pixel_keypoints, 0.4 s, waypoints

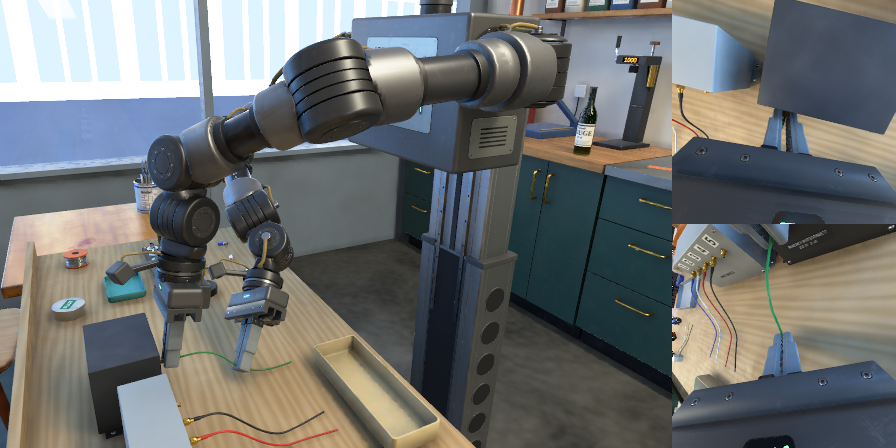R -150 224 798, -16 87 -46, -70 23 67, 1. L -243 195 731, -15 98 14, -48 -19 85, 7. Base. Camera 512, 2 -94 -34

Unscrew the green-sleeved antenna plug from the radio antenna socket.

R424602500409706502403707498 L355620429335688495338706510
